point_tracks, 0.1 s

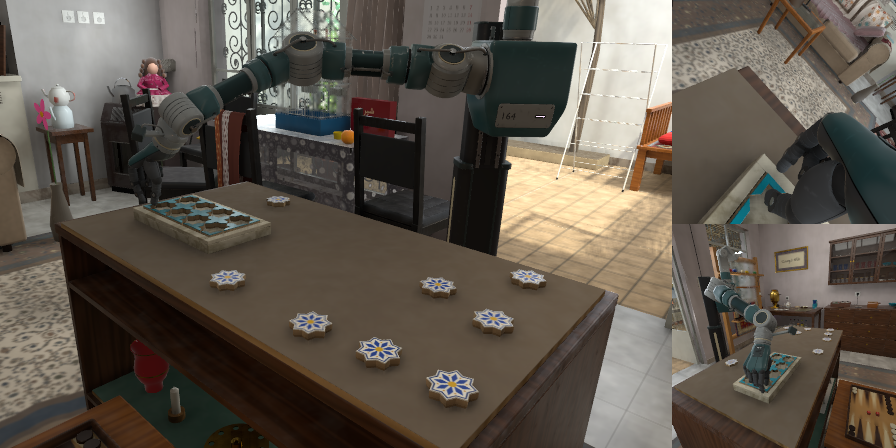R -429 -59 1169, -3 94 34, -89 -18 42, 10, tips 15 29 125, 15 64 126, 7 43 69, -10 41 62, -21 39 56. Base. Camera 1229, 3 -94 -33
0: (141.7, 144.9, 1.129)
1: (151.6, 198.1, 1.163)
2: (142.0, 196.1, 1.175)
3: (0.015, 0.029, 0.125)
4: (0.015, 0.064, 0.126)
5: (0.007, 0.043, 0.069)
6: (-0.010, 0.041, 0.062)
7: (-0.021, 0.039, 0.056)
base: (0.000, 0.000, 0.000)

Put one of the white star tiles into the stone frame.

0: (145.6, 140.4, 1.105)
1: (159.3, 195.4, 1.136)
2: (142.2, 192.2, 1.155)
3: (0.015, 0.013, 0.125)
4: (0.015, 0.080, 0.126)
5: (0.007, 0.043, 0.073)
6: (-0.010, 0.041, 0.064)
7: (-0.021, 0.039, 0.058)
